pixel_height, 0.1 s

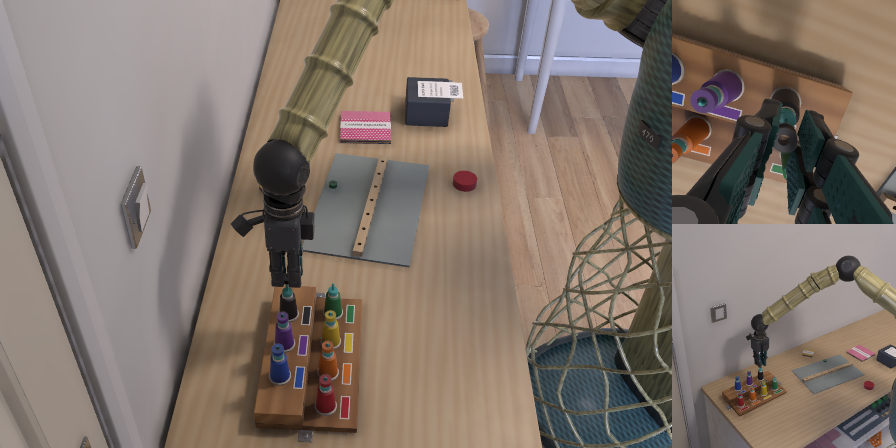R -84 924 909, -1 100 0, 6 0 100, 17. Base. Camera 1080, 0 67 75, 100 0 0

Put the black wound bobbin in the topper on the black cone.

R286271156500500500497 B500500500
